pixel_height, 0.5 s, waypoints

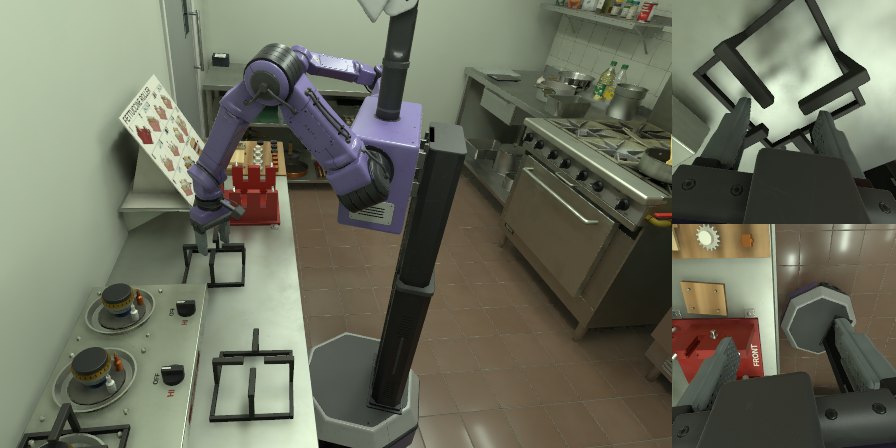R -99 524 1445, 0 100 0, 95 0 32, 94. L -268 686 899, 0 100 0, 59 0 81, 62. Base. Camera 771, 5 55 83, 100 -9 0

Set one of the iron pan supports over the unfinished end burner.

R294120247 L212238101500500500472 B500500500
